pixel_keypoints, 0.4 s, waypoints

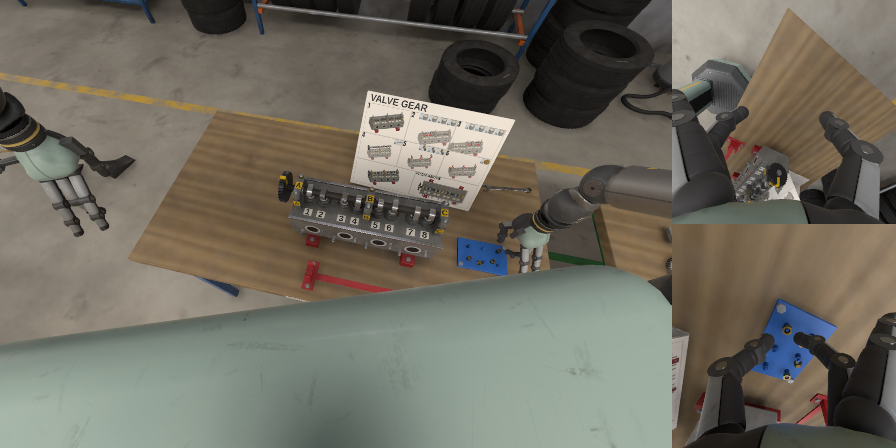R 509 64 774, -1 44 90, 30 86 -42, 22, tips 0 -21 145, 23 101 131, 0 19 146, -23 102 129. L -505 -74 554, -1 44 90, -29 -86 42, 83, tips 0 52 145, 23 -102 130, 0 -49 146, -23 -102 129. Base. Camera 780, 0 -44 -90

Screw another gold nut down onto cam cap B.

R687514533658526531667549526t500500500i500502498m500500500r500500500 L209389500267417502263479497t500500500i500500500m500500500r500501501 B500500500
